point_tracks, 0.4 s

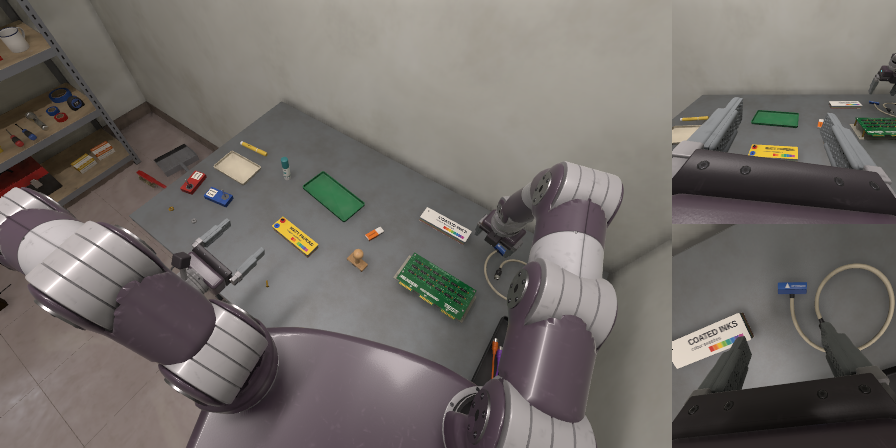R 448 50 940, 21 37 91, 66 63 -41, 85. L -210 35 740, 60 -63 49, 78 61 -16, 94. Base. Camera 919, 0 -54 -84
0: (503.4, 225.2, 0.831)
1: (477.3, 228.7, 0.961)
2: (508.8, 252.8, 0.919)
10: (198.3, 276.7, 0.681)
11: (260.1, 254.3, 0.731)
12: (222.8, 223.0, 0.750)
base: (0.000, 0.000, 0.000)

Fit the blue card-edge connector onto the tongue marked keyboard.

0: (513.9, 222.4, 0.863)
1: (490.5, 226.8, 0.993)
2: (517.4, 253.2, 0.944)
10: (198.4, 276.6, 0.681)
11: (260.1, 254.3, 0.731)
12: (222.9, 223.0, 0.750)
base: (0.000, 0.000, 0.001)
